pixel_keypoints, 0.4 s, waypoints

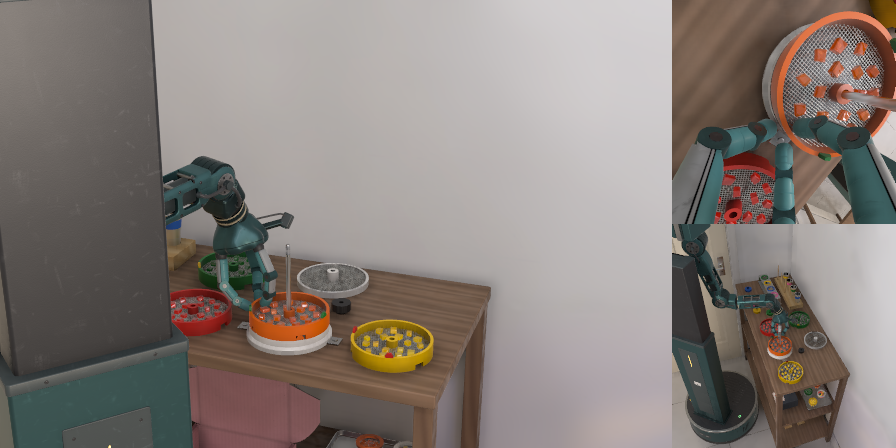R -141 133 1802, 24 96 15, -17 20 -97, 19, tips 0 -17 152, 17 10 152, -15 9 152. Base. Camera 830, 0 -93 -37

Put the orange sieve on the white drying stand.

R402499496422592499416602496t500499500i502501501m500501500 B500500500
